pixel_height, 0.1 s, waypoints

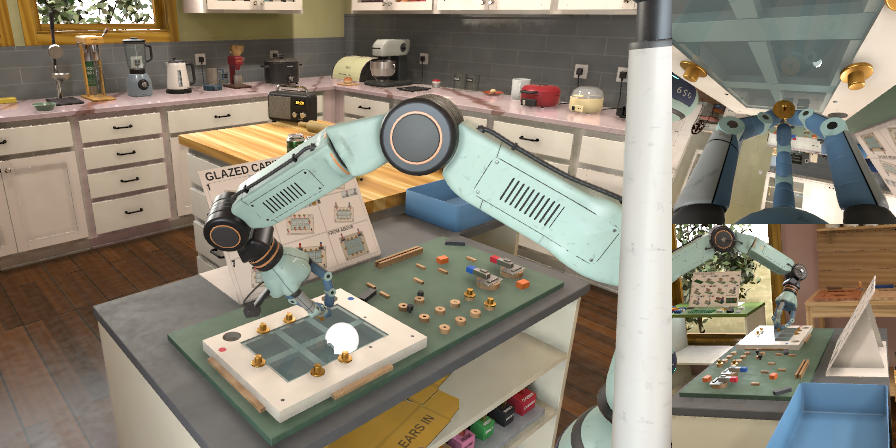R -20 506 909, 60 76 25, -15 -20 97, 7, tips 0 -13 146, 10 6 146, -8 5 144. Base. Camera 586, 0 35 94, 100 0 0

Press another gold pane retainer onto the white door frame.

R324304082507505494493t500504498i497496498m500500500 B499500500
